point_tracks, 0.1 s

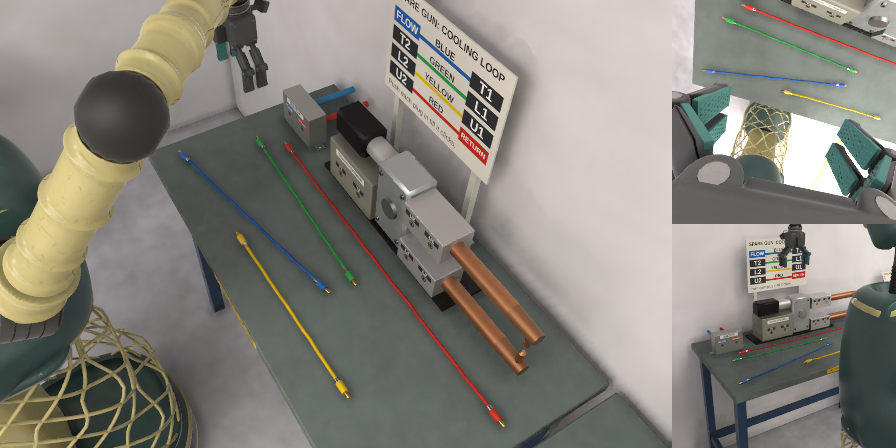R -197 -319 1335, -1 63 78, 52 66 -54, 112. Camera 1321, 1 -63 -78
0: (234.6, 20.9, 1.242)
1: (227.6, 54.7, 1.370)
2: (255.6, 88.3, 1.300)

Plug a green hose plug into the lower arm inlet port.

0: (234.8, 21.0, 1.242)
1: (231.9, 59.7, 1.360)
2: (251.3, 83.1, 1.310)
